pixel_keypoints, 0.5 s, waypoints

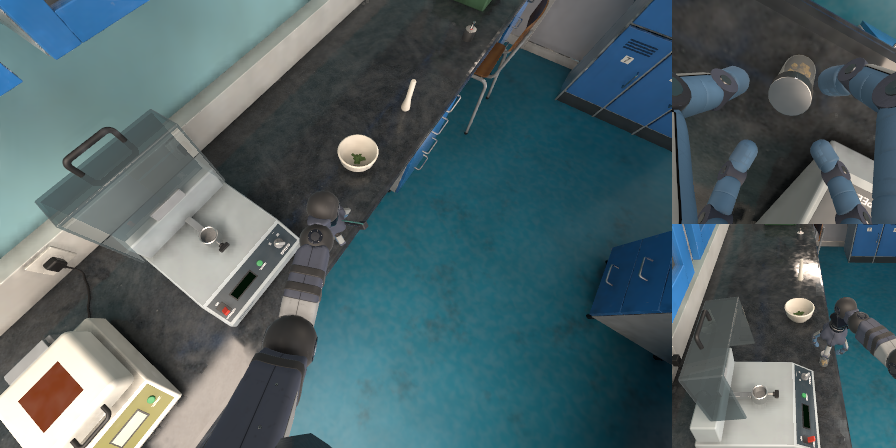R -18 6 810, 4 16 99, -83 56 -6, 69, tips 0 -43 146, 42 0 146, 0 42 146, -42 0 146. Base. Camera 1661, 0 -36 -93

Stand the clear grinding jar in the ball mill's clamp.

R491496542502497535485514537t500514497i480500496m500480496r520500496 B500500500
